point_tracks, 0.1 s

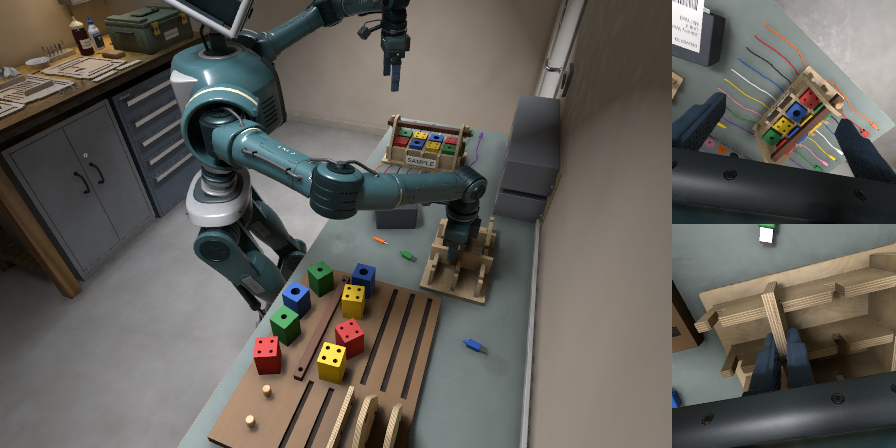R 280 70 975, 5 73 68, 37 -65 66, 8. L 156 -414 1155, 3 76 65, -8 -64 76, 110. Base. Camera 1599, -3 -76 -65
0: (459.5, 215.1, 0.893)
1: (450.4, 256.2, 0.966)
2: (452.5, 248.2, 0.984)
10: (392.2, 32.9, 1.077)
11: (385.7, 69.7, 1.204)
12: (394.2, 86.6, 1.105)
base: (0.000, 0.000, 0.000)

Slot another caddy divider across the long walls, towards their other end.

0: (459.1, 216.5, 0.897)
1: (450.2, 256.7, 0.971)
2: (451.7, 251.0, 0.984)
10: (392.3, 32.9, 1.077)
11: (385.8, 69.7, 1.204)
12: (394.3, 86.6, 1.105)
